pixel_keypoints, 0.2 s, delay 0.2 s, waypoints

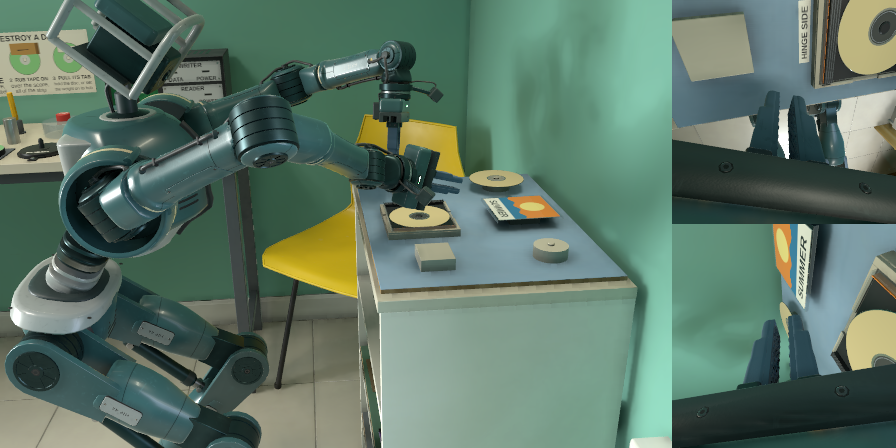R 224 -76 1328, 82 10 56, -25 95 19, 10. L 121 -144 1479, -3 98 17, -25 16 -95, 10. Base. Camera 537, -4 -93 -38

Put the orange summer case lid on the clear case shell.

R601409484638424502632446498 L557313500554399500557397500 B500500500
